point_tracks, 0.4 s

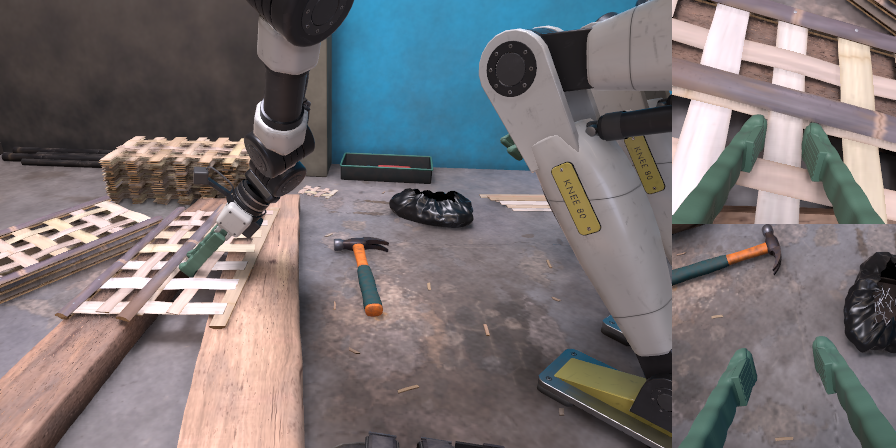R 353 -156 1018, -59 70 40, 8 -44 90, 50. L -264 70 956, -67 66 34, 5 -42 90, 31. Camera 535, 0 -91 -42
0: (559.7, 95.9, 0.970)
1: (517.5, 149.8, 0.986)
2: (509.4, 139.2, 1.049)
10: (231.4, 217.8, 0.914)
11: (196.8, 254.1, 0.979)
12: (188.7, 267.4, 0.933)

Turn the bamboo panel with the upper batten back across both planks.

0: (559.7, 96.0, 0.970)
1: (517.5, 149.9, 0.987)
2: (509.4, 139.2, 1.049)
10: (231.6, 218.8, 0.915)
11: (198.1, 253.1, 0.986)
12: (187.6, 270.5, 0.927)
